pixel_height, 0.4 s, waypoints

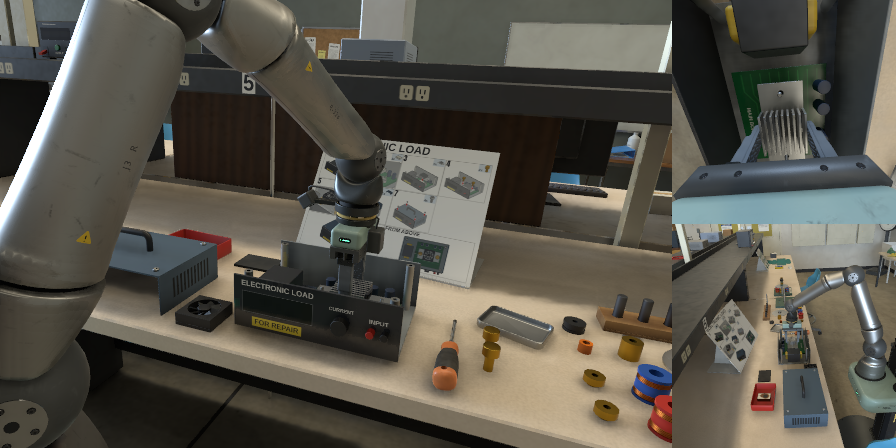R 43 326 669, 0 100 0, 32 0 95, 59. Base. Camera 388, 2 30 95, 100 -6 0

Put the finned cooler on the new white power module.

R350291059500500500490 B500500500
